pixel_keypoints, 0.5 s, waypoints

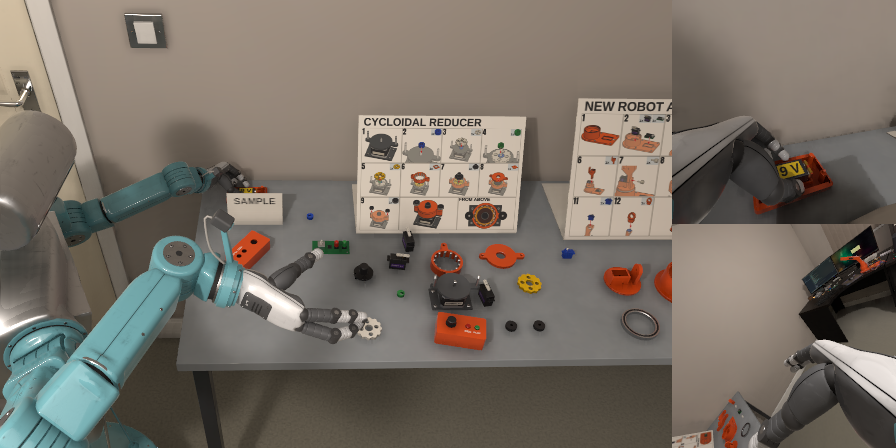R 0 88 927, 80 -20 56, 50 74 -45, 96, tips 15 -12 123, 21 106 124, 4 106 125. L -246 -93 1780, 68 49 54, 6 70 -71, 21, tips 15 -21 124, 15 -71 126, 6 -43 70. Base. Camera 1216, 4 -71 -70

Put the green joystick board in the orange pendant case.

L373399488407445487408427491t500503500i500495500m500500504 B500500500
